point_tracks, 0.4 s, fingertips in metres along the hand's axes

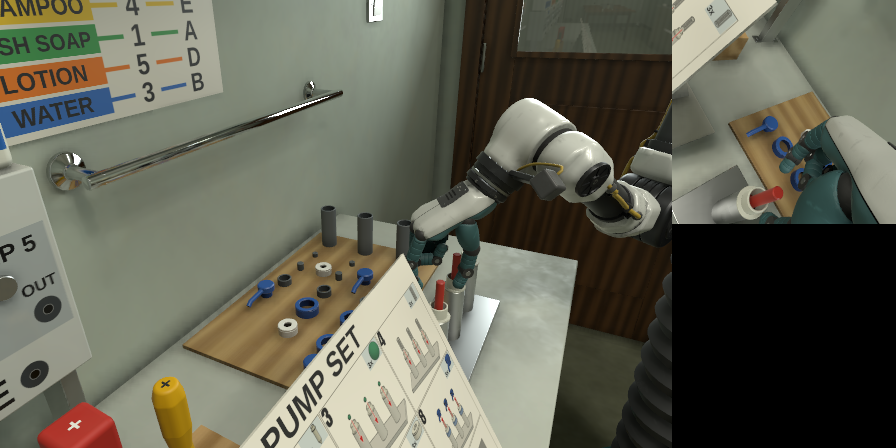R 140 77 644, 3 90 43, -100 3 -1, 25, tips 14 19 124, 15 75 125, 6 44 73, -10 40 64, -21 40 57. Base. Camera 515, -3 -90 -43
0: (443.8, 198.3, 0.592)
1: (453.7, 279.0, 0.644)
2: (420.9, 280.1, 0.643)
3 thumb: (0.014, 0.019, 0.124)
4 index: (0.015, 0.075, 0.125)
5 middle: (0.006, 0.044, 0.073)
6 ring: (-0.010, 0.040, 0.064)
7 little: (-0.021, 0.040, 0.057)
base: (0.000, 0.000, 0.000)

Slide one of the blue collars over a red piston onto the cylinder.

0: (429.7, 171.8, 0.582)
1: (440.5, 255.9, 0.634)
2: (407.1, 256.8, 0.634)
3 thumb: (0.015, 0.019, 0.124)
5 middle: (0.006, 0.044, 0.074)
6 ring: (-0.009, 0.040, 0.065)
7 little: (-0.022, 0.040, 0.059)
